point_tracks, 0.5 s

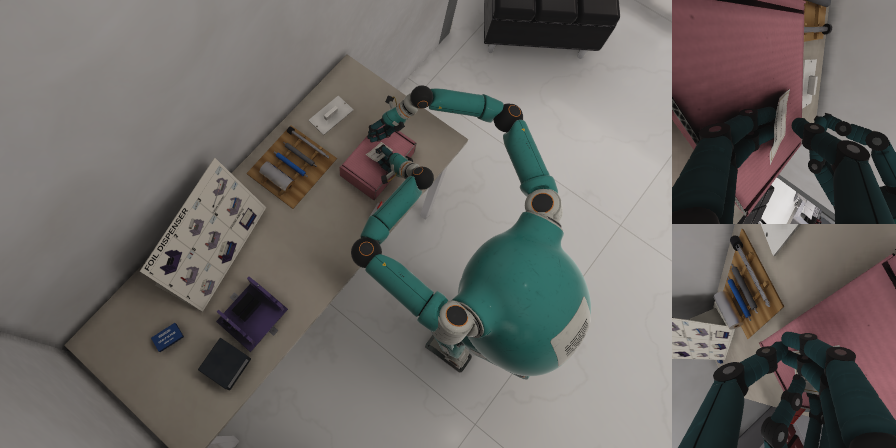R 124 -302 2057, -64 44 64, 72 2 70, 0, tips 0 -4 145, 12 6 146, -12 4 147. L 154 -236 2063, -50 -39 77, -39 -69 -61, 16, tips 0 17 146, 12 -16 147, -12 -16 147. Base. Camera 1981, -2 -33 -94
0: (395.6, 115.7, 1.980)
1: (369.1, 134.6, 2.050)
2: (373.1, 135.3, 2.064)
3: (0.000, -0.004, 0.145)
4: (0.012, 0.006, 0.146)
5: (-0.012, 0.004, 0.147)
10: (400.1, 165.5, 1.970)
11: (378.0, 150.3, 2.052)
12: (381.7, 158.3, 2.074)
13: (0.000, 0.017, 0.146)
14: (0.012, -0.016, 0.147)
15: (-0.012, -0.016, 0.147)
base: (0.000, 0.000, 0.000)

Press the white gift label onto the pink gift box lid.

0: (395.0, 121.8, 1.995)
1: (368.7, 140.3, 2.065)
2: (372.6, 141.0, 2.079)
3: (0.000, -0.002, 0.144)
4: (0.012, 0.006, 0.145)
5: (-0.012, 0.001, 0.146)
10: (403.5, 162.5, 1.973)
11: (378.2, 150.1, 2.052)
12: (382.5, 157.6, 2.074)
15: (-0.012, -0.016, 0.146)
